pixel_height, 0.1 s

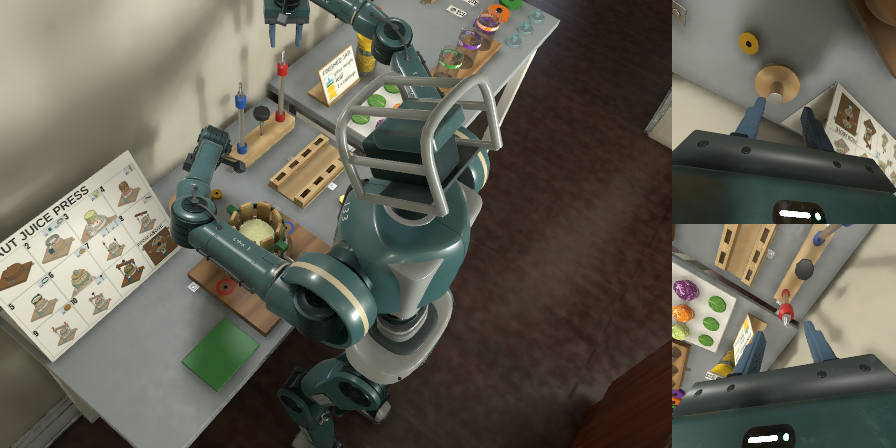R -18 1058 1293, 1 100 0, -99 1 -15, 54. L -228 1284 962, -30 95 3, -18 -2 -98, 50. Base. Camera 1395, 9 82 56, 99 -11 0

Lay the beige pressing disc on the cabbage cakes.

R284040337 L190190084504494505500 B500500500
